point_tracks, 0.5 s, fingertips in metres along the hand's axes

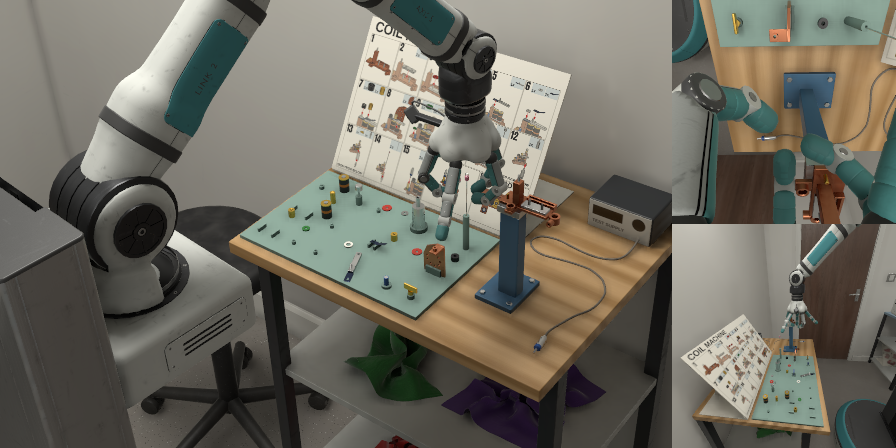R 199 -40 1689, 7 81 58, 99 -1 -10, 26, tips 0 -21 133, 113 -37 129, 13 17 133, -12 17 132, -112 -36 130. Base. Camera 1162, -6 -80 -59
0: (464.1, 130.1, 1.618)
1: (448.8, 197.0, 1.691)
2: (479.0, 196.6, 1.686)
3 thumb: (0.000, -0.021, 0.133)
4 index: (0.113, -0.037, 0.129)
5 middle: (0.013, 0.017, 0.133)
6 ring: (-0.012, 0.017, 0.132)
7 little: (-0.112, -0.036, 0.130)
base: (0.000, 0.000, 0.000)

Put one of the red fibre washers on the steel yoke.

0: (427.3, 148.6, 1.724)
1: (418.0, 204.9, 1.809)
2: (438.3, 216.2, 1.780)
4 index: (0.112, -0.036, 0.130)
7 little: (-0.113, -0.037, 0.129)
